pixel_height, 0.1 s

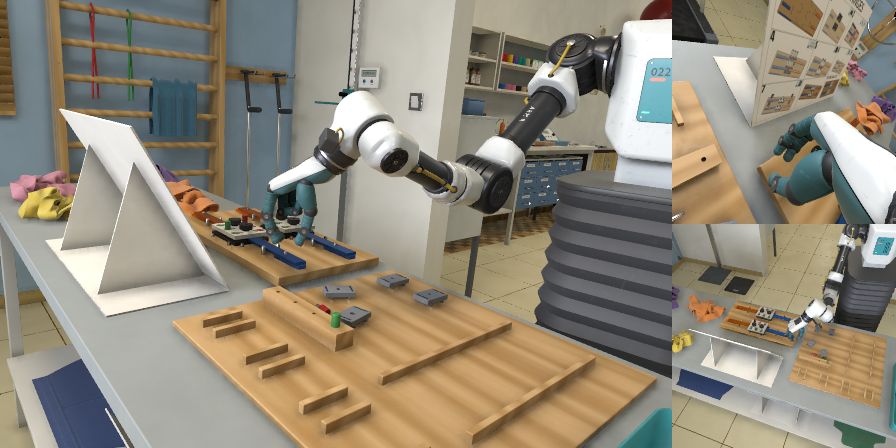R -63 219 780, -1 100 1, -95 -1 31, 22, tips 15 28 124, 24 65 126, 6 65 126, -10 40 66, -21 39 59. Base. Camera 315, 2 24 97, 100 -7 0

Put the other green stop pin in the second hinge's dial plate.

R299245095500493500499t500500500i500500500m500501500r500500500l500500500 B500500500
